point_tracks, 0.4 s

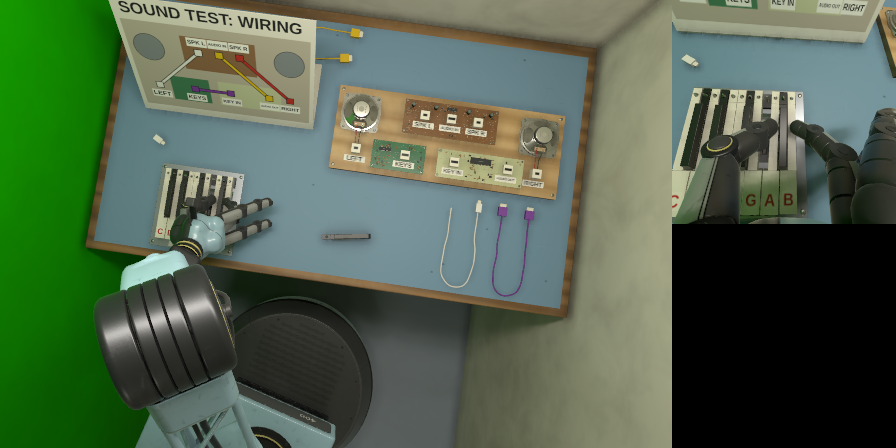R -278 -49 1158, 14 -57 81, 98 17 -5, 15, tips 0 -20 176, 30 120 161, 0 18 178, -30 120 161. Base. Camera 1205, -1 -7 -100
0: (198.7, 231.9, 1.061)
1: (209.9, 200.9, 1.159)
2: (224.4, 203.4, 1.157)
3: (0.000, -0.020, 0.176)
4: (0.030, 0.120, 0.161)
5: (0.000, 0.018, 0.178)
6: (-0.030, 0.120, 0.161)
base: (0.000, 0.000, 0.000)

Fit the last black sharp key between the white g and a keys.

0: (198.3, 231.8, 1.058)
1: (209.4, 200.7, 1.156)
2: (224.1, 203.2, 1.154)
4: (0.030, 0.126, 0.157)
6: (-0.030, 0.125, 0.157)
